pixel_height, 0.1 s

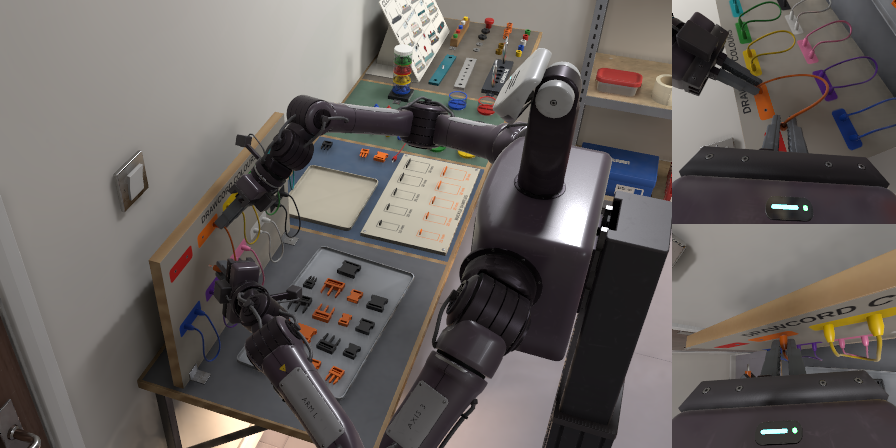R -229 984 1237, -68 71 -17, 31 49 82, 10. L -220 1010 1120, -46 25 85, -14 93 -34, 10. Base. Camera 1276, 0 63 78, 100 0 0

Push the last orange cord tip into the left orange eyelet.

R219219292500501501490 L221269264500500500490 B500500500
